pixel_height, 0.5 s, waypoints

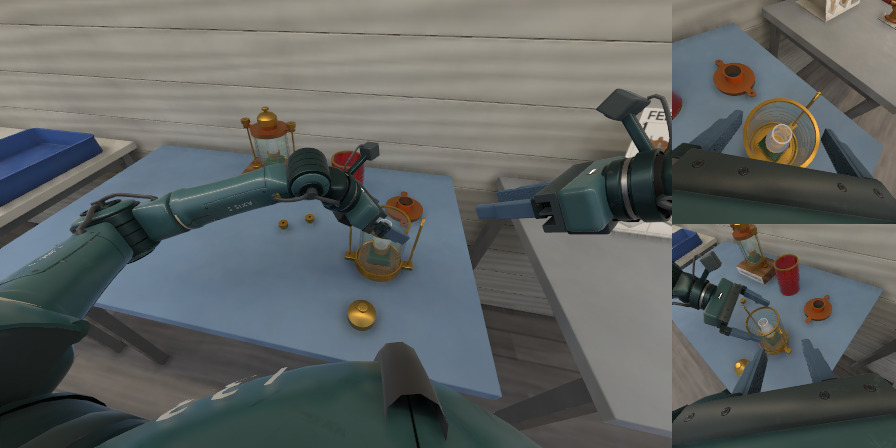R 241 231 282, -44 65 61, 81 0 59, 49. L 104 340 368, 69 67 26, 36 -1 -93, 110. Base. Head 13 44. Camera 488, 0 70 72, 100 0 0

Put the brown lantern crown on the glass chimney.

R452189197494526496526 L351203199500496499500 B500500500
